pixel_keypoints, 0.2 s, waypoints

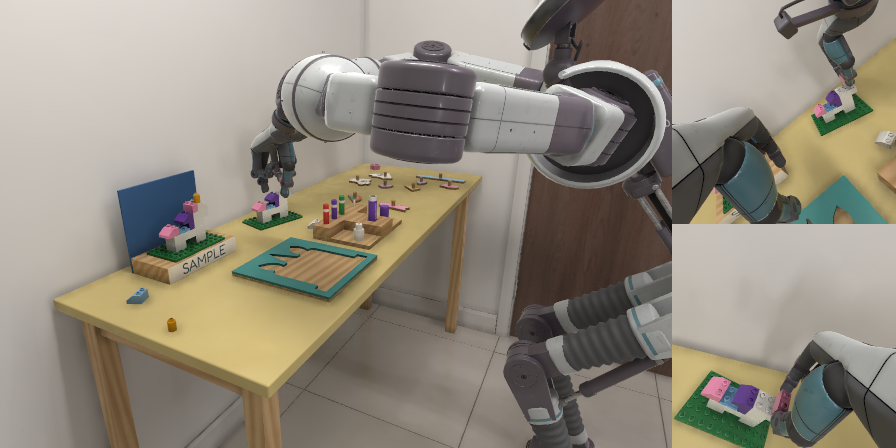R -155 -142 1364, 3 94 34, -64 -25 73, 12, tips 21 36 152, 23 83 155, 9 55 79. L -150 -89 1086, 1 94 34, 79 20 -58, 28, tips 22 -25 153, 22 -91 154, 9 -55 92. Base. Camera 461, -1 -94 -34

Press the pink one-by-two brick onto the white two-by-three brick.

R440378497443438501439437493t502512498i501488497m500500500 L435370500445446500431442500t500500500i500500500m500500500 B500500500
